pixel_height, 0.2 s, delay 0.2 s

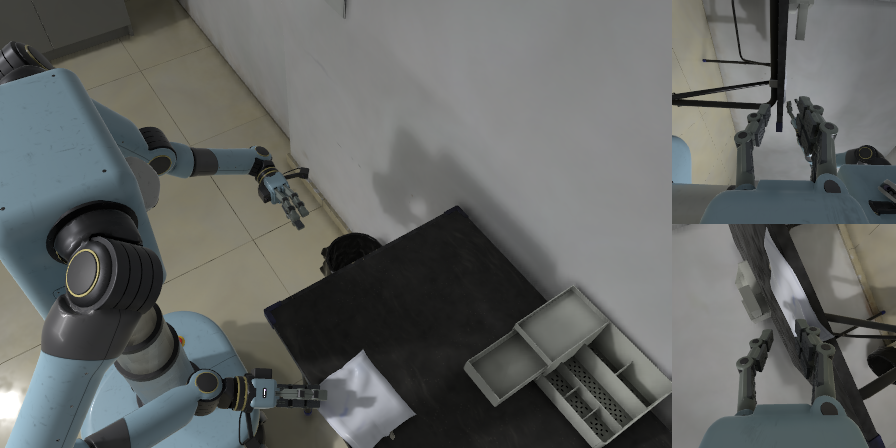R -10 1135 392, 93 34 10, -36 90 25, 30. L -67 1184 858, 54 2 -84, 2 -100 -1, 36. Camera 1185, 2 81 58, 100 -2 0

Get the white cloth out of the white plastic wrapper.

R293402022478495476500 L299220001
